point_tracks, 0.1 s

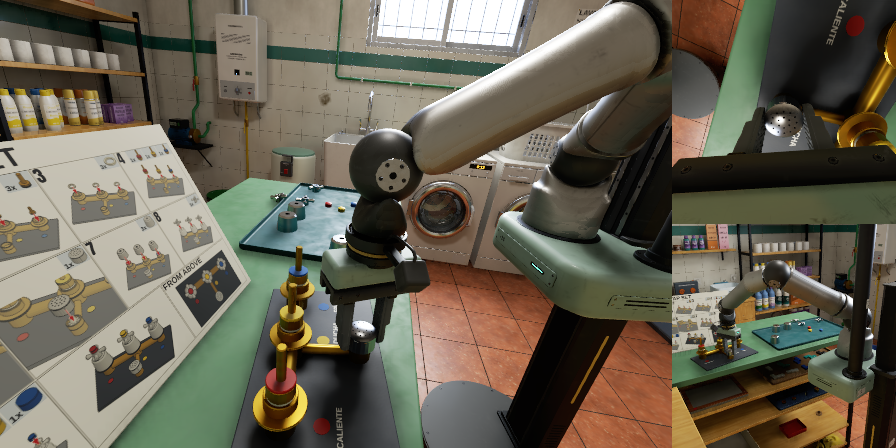R 33 145 417, -9 92 39, -93 6 -36, 39. Base. Camera 1210, 8 -92 -39
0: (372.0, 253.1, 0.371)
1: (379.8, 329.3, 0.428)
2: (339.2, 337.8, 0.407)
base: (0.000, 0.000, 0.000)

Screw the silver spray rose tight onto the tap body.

0: (371.8, 254.1, 0.370)
1: (379.5, 336.8, 0.416)
2: (340.8, 330.8, 0.420)
